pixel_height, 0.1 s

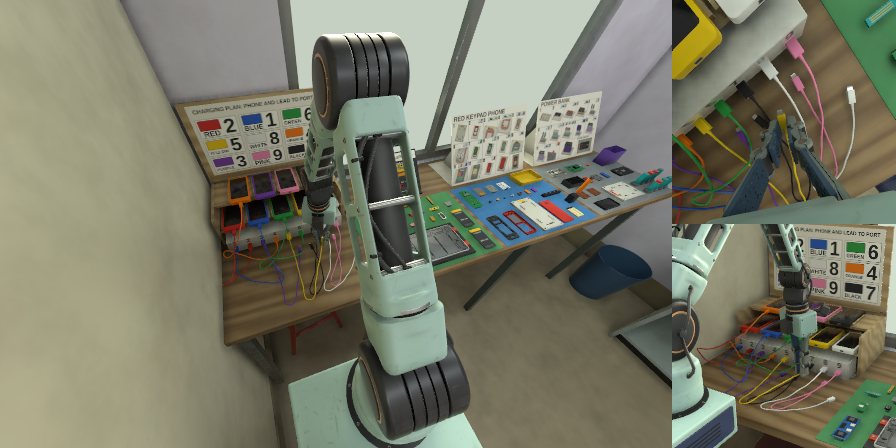R -49 652 528, 1 100 8, 100 0 -7, 11. Base. Camera 709, 0 74 68, 100 0 0

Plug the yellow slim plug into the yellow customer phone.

R318233068500490500489
